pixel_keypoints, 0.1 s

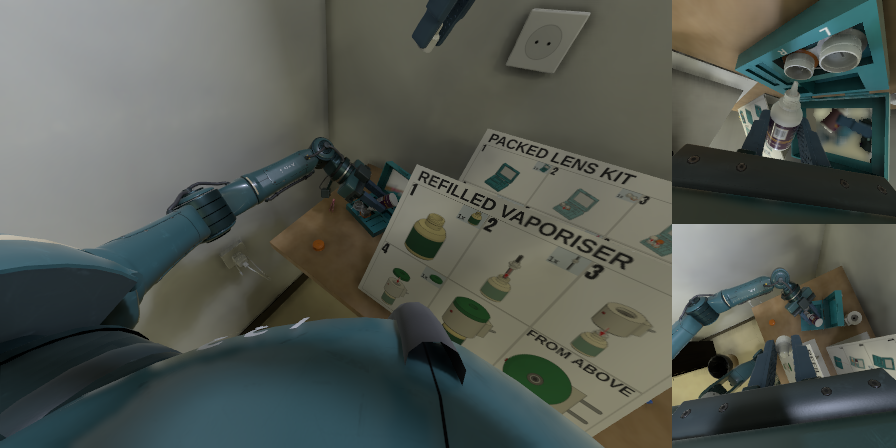R 111 -221 261, -33 33 88, 77 -45 45, 20. L 124 -60 626, 79 56 26, 31 -73 61, 35. Base. Head 17 49. Camera 506, 0 -66 -75

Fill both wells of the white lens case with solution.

R719068500586213504604209496 L510426500546457496542474504 B500500500 E500500
